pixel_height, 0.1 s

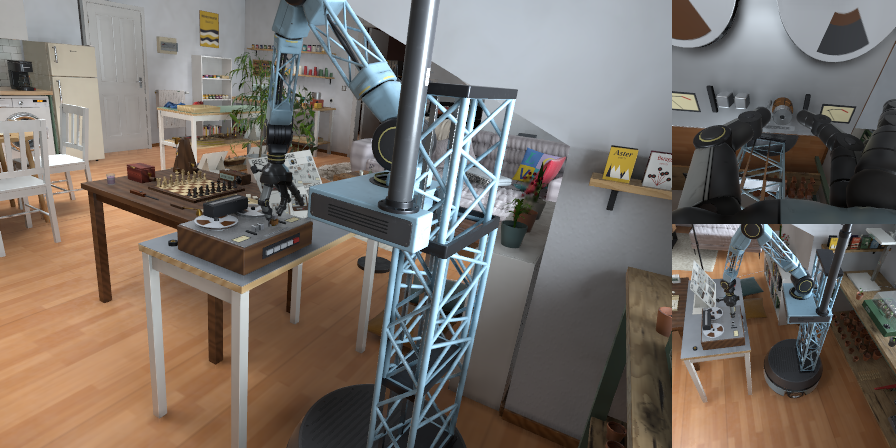R -179 480 1476, 0 100 0, 50 0 86, 35, tips 0 -30 176, 30 125 157, 0 28 178, -30 124 157. Base. Camera 630, 3 33 95, 100 -8 0

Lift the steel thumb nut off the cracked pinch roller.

R273211150500553500501t500499500i500499500m500500500r500500500 B500500500
